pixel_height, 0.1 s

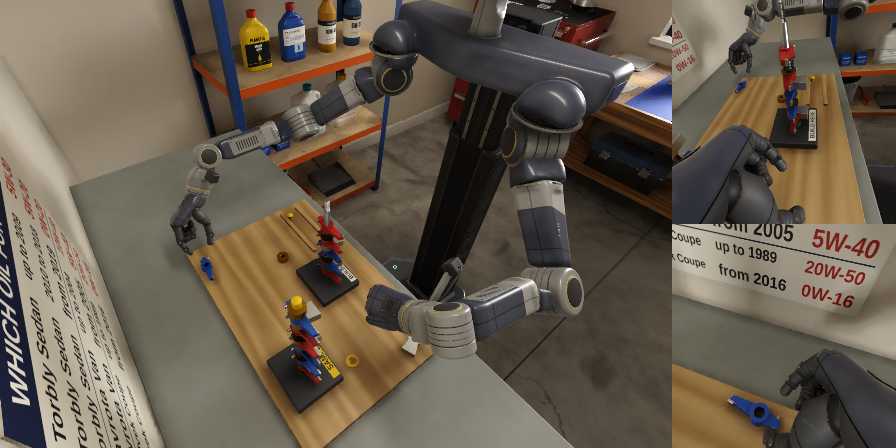R -354 733 628, 29 88 -37, -79 0 -61, 24, tips 15 19 124, 15 74 125, 6 43 74, -10 40 66, -22 40 59. L 126 664 410, 21 88 42, 89 0 -46, 26, tips 14 -18 124, 15 -75 125, 6 -44 74, -10 -40 66, -21 -39 59. Base. Camera 808, 1 72 70, 100 -1 0

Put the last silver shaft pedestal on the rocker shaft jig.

R199244075500500500501t500500500i500500500m500501499l500500500 L403321112499515500501t500500500i500500500m500500500r500500500l500500500 B500500500
